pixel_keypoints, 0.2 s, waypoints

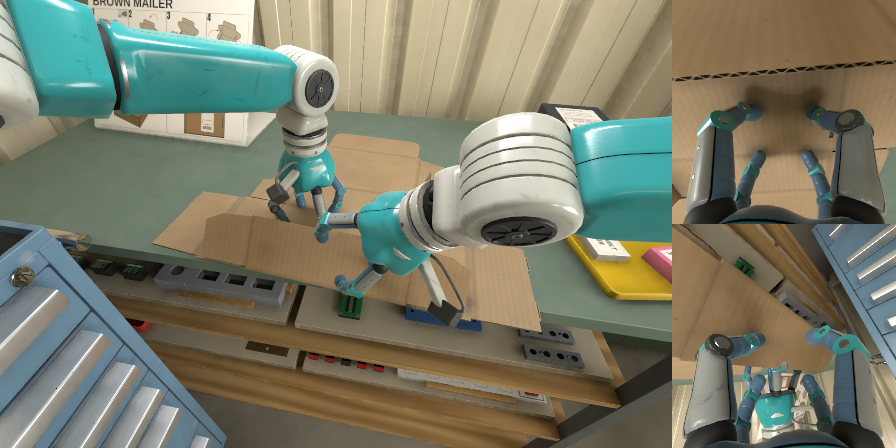R 20 33 386, -46 28 84, -84 -45 -31, 62, tips 0 -35 122, 39 0 123, 0 40 123, -40 0 123. L -44 -14 514, -1 73 68, -91 28 -32, 66, tips 0 39 123, 39 0 123, 0 -40 123, -40 0 123. Base. Head 9 42. Camera 351, 0 -74 -67

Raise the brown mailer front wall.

R580498520545559517487514512t500493501i500500500m500500500r500500501 L468397506446503503496481509t500500500i507500501m500501500r500500500 B500500500
